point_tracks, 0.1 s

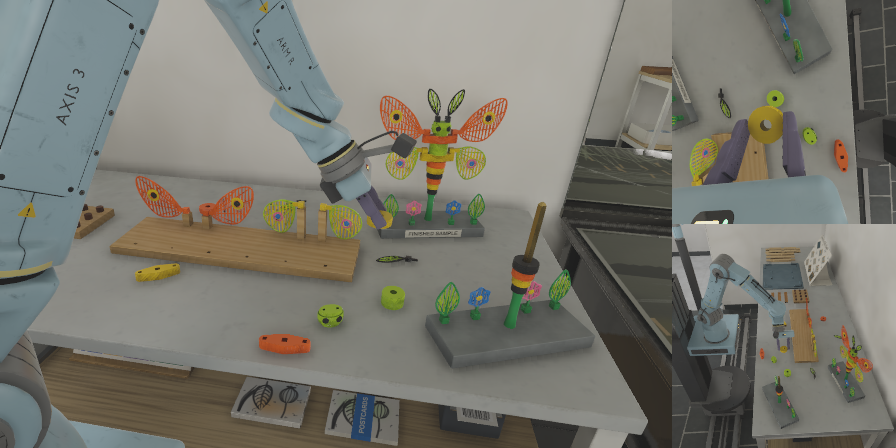R 63 -8 653, 54 77 34, -9 45 -89, 39. Base. Camera 464, 4 -89 -45
0: (334.3, 151.1, 0.613)
1: (377.1, 209.2, 0.679)
2: (377.2, 226.3, 0.627)
base: (0.000, 0.000, 0.000)

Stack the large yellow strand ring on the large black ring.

0: (375.2, 135.6, 0.588)
1: (416.2, 198.3, 0.652)
2: (418.4, 214.6, 0.601)
